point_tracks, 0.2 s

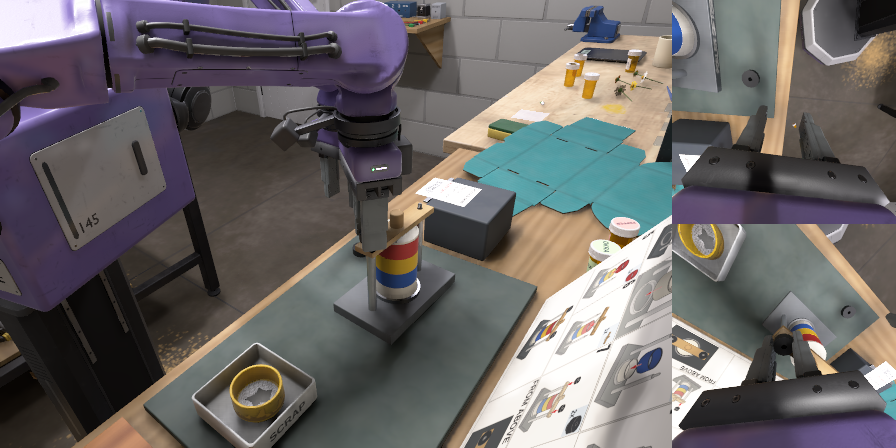R 42 10 548, 6 84 54, -18 -52 83, 26. L 14 -52 758, 6 84 53, -72 -33 61, 46. Base. Camera 457, -6 -84 -54
0: (366.7, 138.2, 0.483)
1: (374.2, 241.8, 0.528)
2: (364.9, 221.4, 0.567)
10: (339.3, 123.5, 0.694)
11: (329.2, 186.6, 0.778)
12: (357.9, 198.1, 0.738)
base: (0.000, 0.000, 0.000)

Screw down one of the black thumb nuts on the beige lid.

0: (366.8, 138.3, 0.483)
1: (375.9, 245.4, 0.522)
2: (363.6, 218.4, 0.573)
10: (339.4, 123.6, 0.694)
11: (329.4, 186.6, 0.778)
12: (358.0, 198.1, 0.738)
